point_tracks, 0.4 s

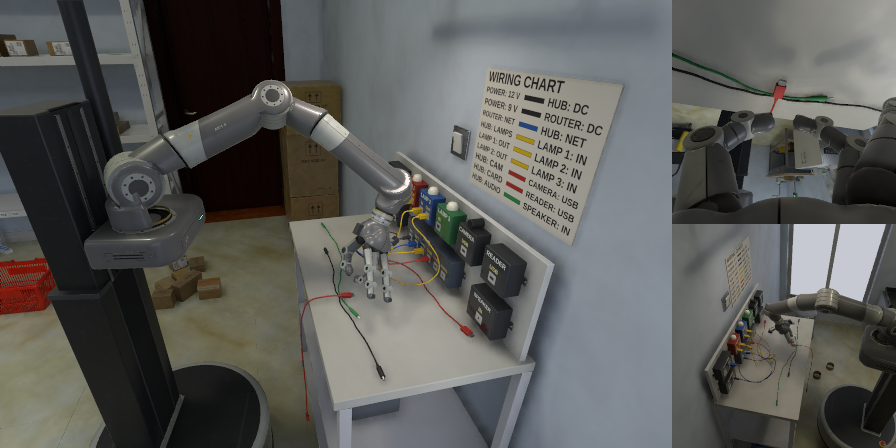R 46 150 1041, -42 90 14, 49 35 -80, 22, tips 0 -24 158, 30 124 157, 0 22 160, -30 124 157. Camera 671, -1 -89 -45
0: (369.6, 238.5, 1.023)
1: (347.4, 273.0, 1.057)
2: (355.2, 280.0, 1.024)
3: (0.000, -0.024, 0.158)
4: (0.030, 0.124, 0.157)
5: (0.000, 0.022, 0.160)
6: (-0.030, 0.124, 0.157)

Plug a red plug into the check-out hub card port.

0: (363.3, 235.9, 1.035)
1: (344.2, 273.4, 1.055)
2: (355.3, 278.9, 1.028)
4: (0.030, 0.124, 0.158)
5: (0.000, 0.021, 0.160)
